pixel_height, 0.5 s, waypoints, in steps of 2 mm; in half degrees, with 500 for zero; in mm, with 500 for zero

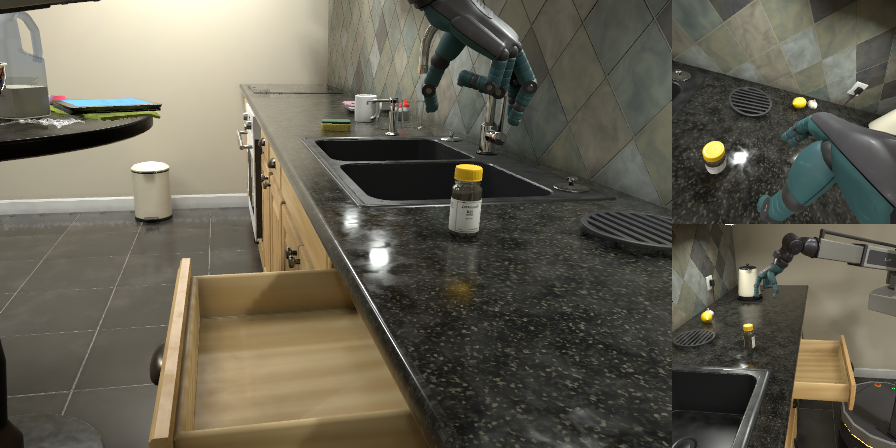R 165 65 689, -2 96 27, 97 8 -23, 81, tips 15 0 122, 24 95 121, 6 96 123, -9 32 78, -18 32 71. Camera 1165, 1 30 95, 100 -2 0

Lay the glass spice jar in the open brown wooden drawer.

R483141523542450493499t500500500i500500500m500500500r500500500l501500500
